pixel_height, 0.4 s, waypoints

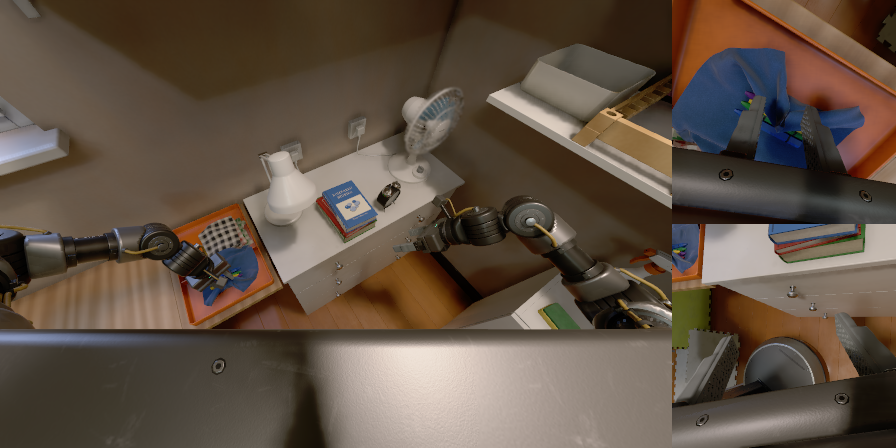R 209 595 314, -60 76 23, 65 30 69, 90. L -381 756 241, 9 100 3, -68 8 -73, 34. Base. Head 0 58. Camera 844, 0 85 53, 100 0 0

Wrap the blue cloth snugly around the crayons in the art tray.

R405239249 L227285084517487499500 B500500500
